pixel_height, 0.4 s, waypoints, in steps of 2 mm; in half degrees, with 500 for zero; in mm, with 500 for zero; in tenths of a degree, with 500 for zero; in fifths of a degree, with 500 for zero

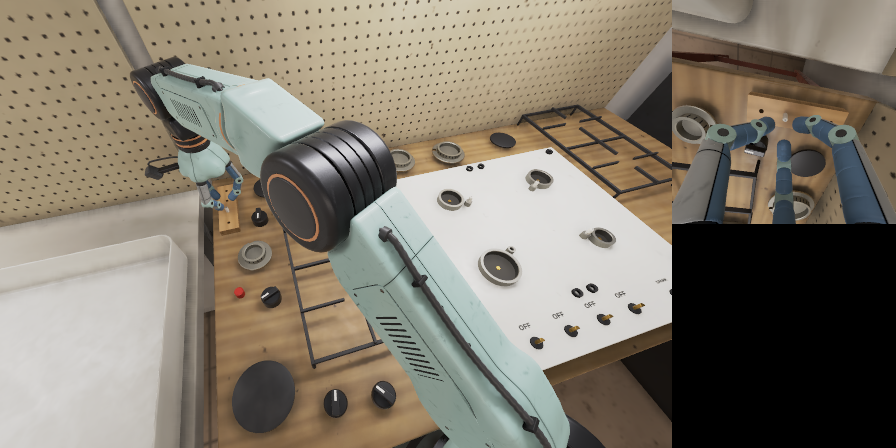R -261 465 429, 0 100 0, 5 0 100, 24, tips 0 -20 146, 17 10 147, -18 10 147. Base. Head -17 53. Camera 1349, 0 79 61, 100 0 0

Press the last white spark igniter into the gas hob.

R222200438500500500495t500504500i496497500m504498500 B500500500
